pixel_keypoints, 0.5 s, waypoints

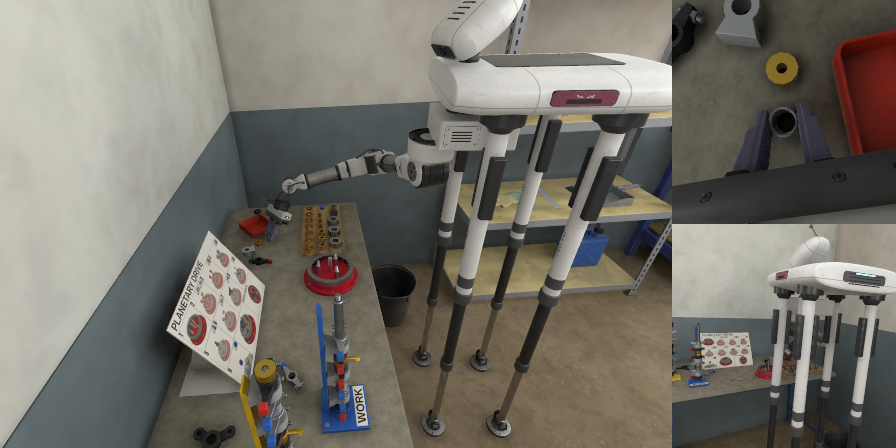R -273 48 1465, -39 91 16, -66 -39 64, 25. Base. Camera 845, -3 -84 -54

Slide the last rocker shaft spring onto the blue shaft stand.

R444465468435508471432504466 B499500500
